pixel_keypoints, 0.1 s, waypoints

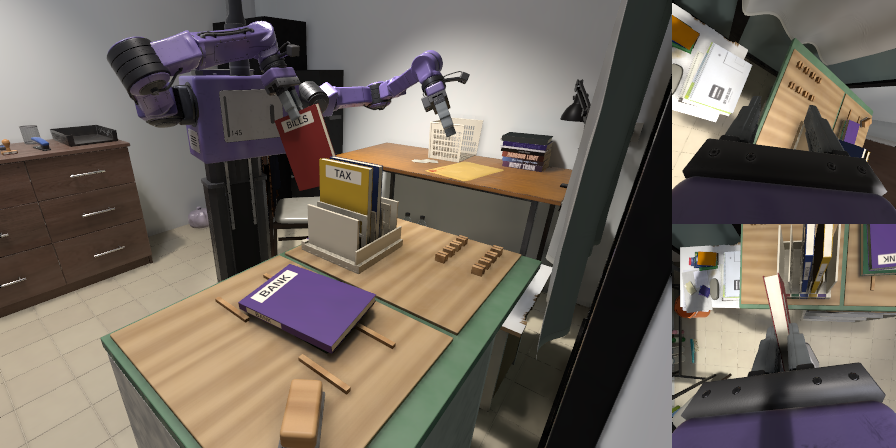R -105 -297 963, 44 89 14, -49 37 -79, 16. L 327 -279 1030, 26 95 -20, -40 -8 -91, 60. Base. Camera 433, 0 -92 -40

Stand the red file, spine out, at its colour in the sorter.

R457305538472368533468370548 L598302499609348500612362500 B500500500
